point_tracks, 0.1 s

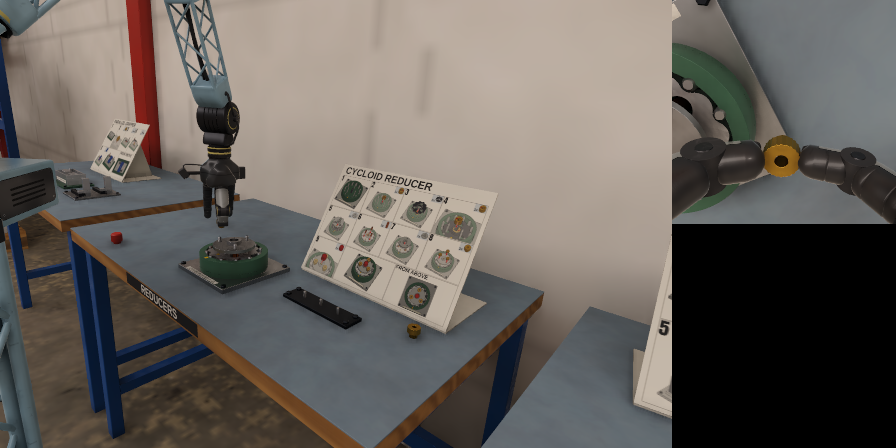R -312 -5 1131, -5 96 29, -33 -29 90, 21, tips 0 -25 157, 30 102 173, 0 19 159, -30 104 172. Camera 432, 5 -96 -29
0: (219.2, 177.7, 1.096)
1: (221.0, 223.5, 1.112)
2: (219.7, 219.2, 1.149)
3: (0.000, -0.025, 0.157)
4: (0.030, 0.102, 0.173)
5: (0.000, 0.019, 0.159)
6: (-0.030, 0.104, 0.172)

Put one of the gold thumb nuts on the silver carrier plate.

0: (221.3, 176.1, 1.069)
1: (224.9, 222.0, 1.094)
2: (219.9, 219.6, 1.112)
3: (0.000, -0.019, 0.155)
4: (0.030, 0.098, 0.175)
5: (0.000, 0.011, 0.156)
6: (-0.030, 0.100, 0.174)
